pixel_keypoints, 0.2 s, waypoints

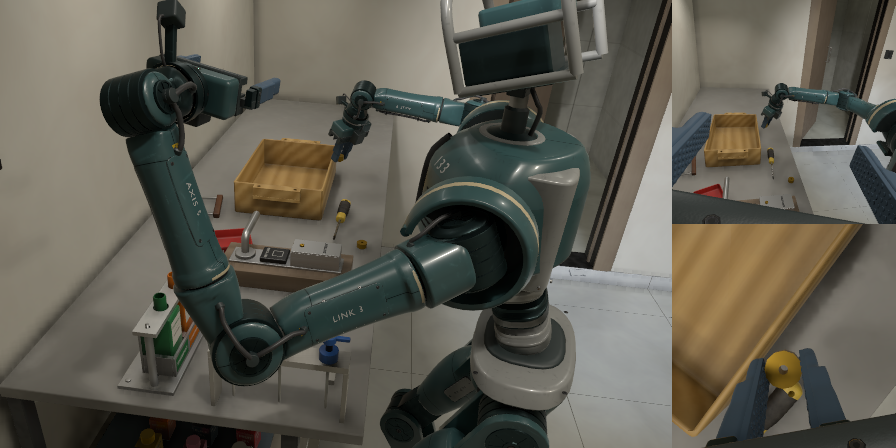R 11 -195 1624, -29 68 68, 74 -29 61, 25. L -140 -203 770, 30 -37 88, 93 32 -18, 110. Base. Camera 748, 6 -88 -47

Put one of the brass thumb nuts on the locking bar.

R500357446483411449488408441 L350299500 B500500500
